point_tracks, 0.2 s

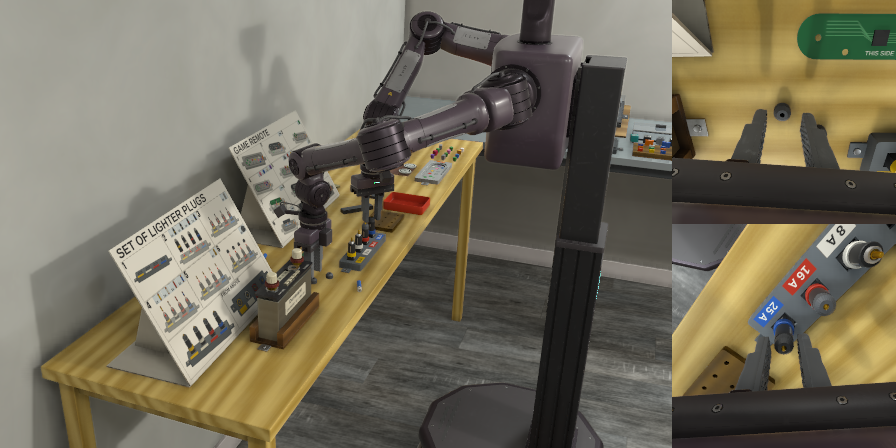R 98 -21 2026, -1 92 39, -91 16 -39, 25. L -56 112 1818, -1 92 40, 44 -36 82, 32. Base. Camera 1661, 1 -92 -40
0: (371.8, 174.0, 1.979)
1: (377.8, 214.0, 2.035)
2: (363.2, 216.5, 2.017)
10: (312.1, 224.0, 1.770)
11: (317.3, 264.3, 1.840)
12: (307.4, 272.9, 1.797)
base: (0.000, 0.000, 0.000)

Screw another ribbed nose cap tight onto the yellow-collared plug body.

0: (371.6, 174.0, 1.978)
1: (375.6, 214.0, 2.033)
2: (365.2, 216.4, 2.017)
10: (312.1, 224.0, 1.770)
11: (317.3, 264.3, 1.839)
12: (307.5, 272.9, 1.797)
